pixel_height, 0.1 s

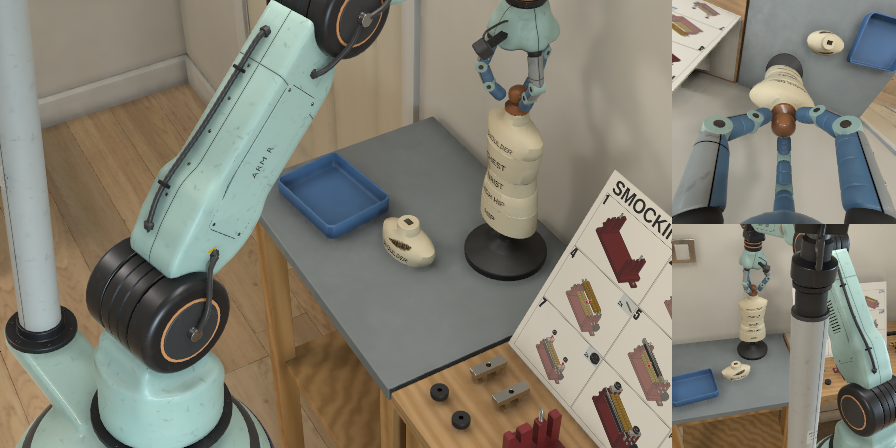R 219 899 1274, 1 100 0, -29 0 96, 33, tips 0 -24 146, 21 12 146, -21 12 147. Base. Camera 1206, -3 67 75, 100 4 0

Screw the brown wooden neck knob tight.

R518091307500449500500t500500500i500500500m500500500
